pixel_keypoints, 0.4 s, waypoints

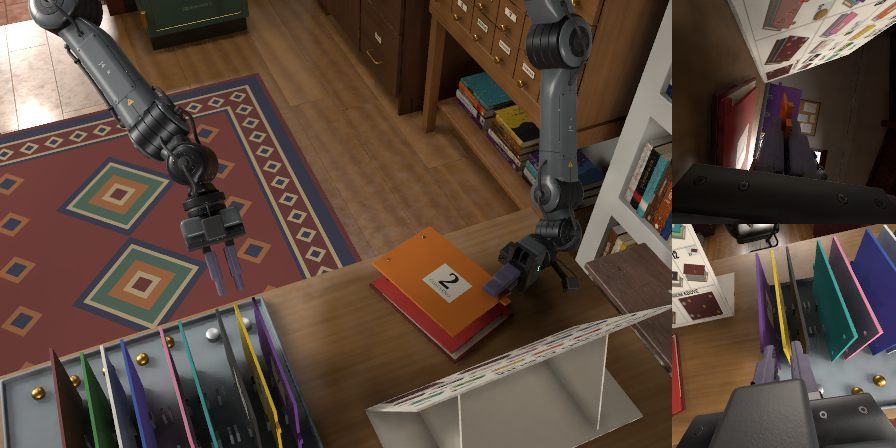R -173 101 1141, 29 96 -1, -93 28 -24, 19. L 283 123 1268, -73 50 -47, 0 -68 -73, 9. Base. Camera 1081, -2 -68 -73

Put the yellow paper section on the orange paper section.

R384543506 L692541496653593504653605498 B500500500
